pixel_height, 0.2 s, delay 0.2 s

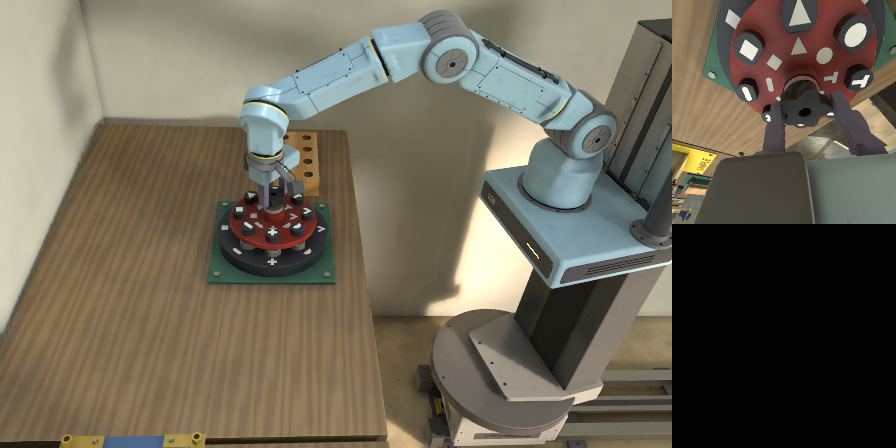R -85 752 939, 0 100 0, 60 0 80, 46. Camera 880, 5 65 76, 100 -7 0

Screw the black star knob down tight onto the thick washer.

R262192129501608500491
